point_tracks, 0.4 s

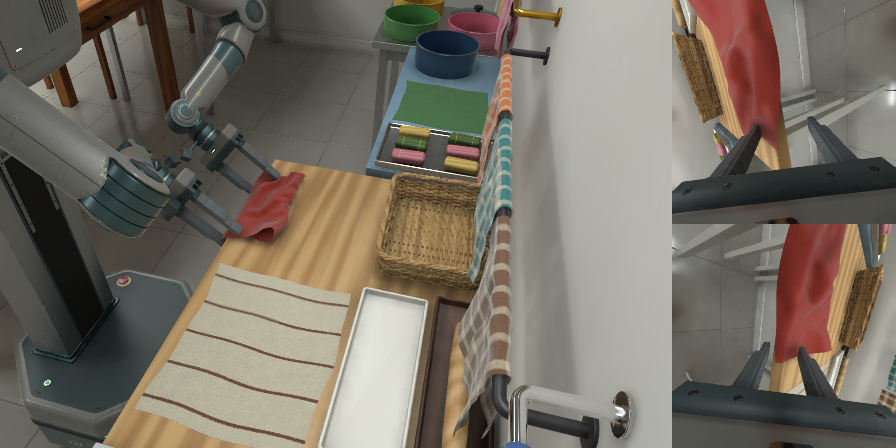R -239 24 1162, 74 61 29, 63 -46 -63, 50. L -183 -102 1337, 74 61 28, -63 46 63, 83. Base. Camera 1616, 3 -74 -67
0: (184.3, 200.3, 1.127)
1: (220.6, 240.6, 1.184)
2: (236.3, 226.6, 1.140)
10: (226.7, 152.8, 1.303)
11: (253.2, 193.2, 1.369)
12: (275.0, 172.8, 1.304)
base: (0.000, 0.000, 0.000)

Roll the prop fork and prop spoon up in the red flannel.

0: (183.7, 197.6, 1.123)
1: (221.9, 236.6, 1.175)
2: (234.1, 225.7, 1.141)
10: (226.2, 146.2, 1.291)
11: (256.9, 183.2, 1.345)
12: (270.0, 171.1, 1.308)
